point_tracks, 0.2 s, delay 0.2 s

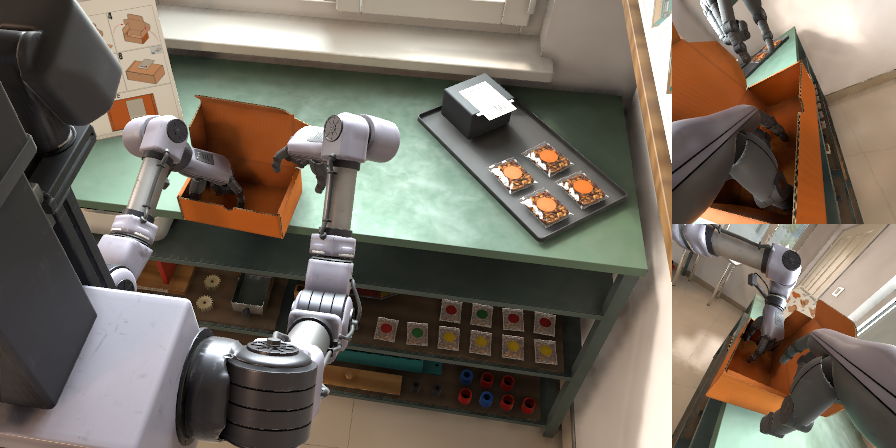R -73 -95 1332, -21 48 85, -85 -52 9, 52, tips 15 0 124, 24 91 126, 5 43 75, -11 40 66, -27 38 60. L -243 -41 1426, 3 67 74, -97 18 -13, 45, tips 15 -5 124, 24 -87 126, 5 -43 73, -11 -40 65, -27 -37 59. Base. Camera 1866, -2 -65 -76
0: (308.8, 138.5, 1.230)
1: (313.3, 184.1, 1.329)
2: (282.4, 165.2, 1.335)
3: (0.015, 0.000, 0.124)
4: (0.024, 0.091, 0.126)
5: (0.005, 0.043, 0.075)
6: (-0.011, 0.040, 0.066)
7: (-0.027, 0.038, 0.060)
10: (209.5, 161.0, 1.337)
11: (203.4, 206.3, 1.422)
12: (234.4, 200.7, 1.430)
13: (0.015, -0.005, 0.124)
14: (0.024, -0.087, 0.126)
15: (0.005, -0.043, 0.073)
16: (-0.011, -0.040, 0.065)
17: (-0.027, -0.037, 0.059)
base: (0.000, 0.000, 0.000)

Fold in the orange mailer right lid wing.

0: (340.1, 143.8, 1.219)
1: (329.3, 177.4, 1.328)
2: (312.4, 159.5, 1.328)
3: (0.015, 0.018, 0.124)
4: (0.023, 0.074, 0.126)
5: (0.005, 0.043, 0.074)
10: (209.7, 174.9, 1.352)
11: (204.1, 219.4, 1.435)
12: (233.7, 214.1, 1.443)
13: (0.015, -0.007, 0.125)
14: (0.024, -0.085, 0.126)
